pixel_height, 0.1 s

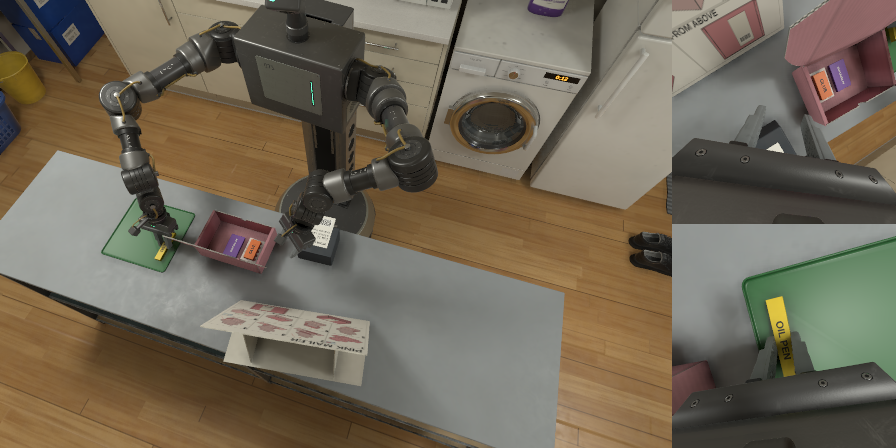R -617 1239 596, -9 95 -29, -95 0 31, 21. L -170 1097 515, -39 92 -9, -54 -15 82, 50. Base. Camera 1261, -2 88 47, 100 2 0

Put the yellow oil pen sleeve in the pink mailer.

R163242030500500500495 L287245164 B500500500
